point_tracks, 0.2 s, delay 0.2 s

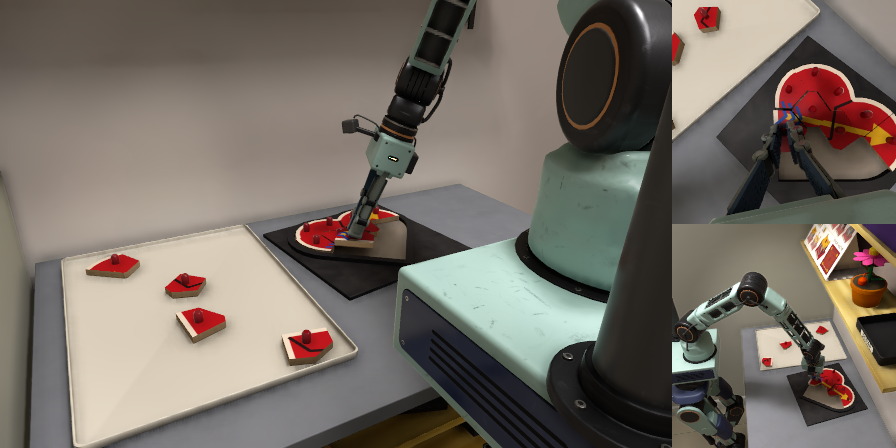R 40 2 923, -35 86 36, -5 -41 91, 12. Base. Camera 1227, 2 -91 -41
0: (381.1, 166.4, 0.879)
1: (357.1, 227.5, 0.908)
2: (355.6, 220.5, 0.937)
base: (0.000, 0.000, 0.000)

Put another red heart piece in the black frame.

0: (379.8, 174.4, 0.886)
1: (356.3, 234.1, 0.919)
2: (355.1, 228.2, 0.942)
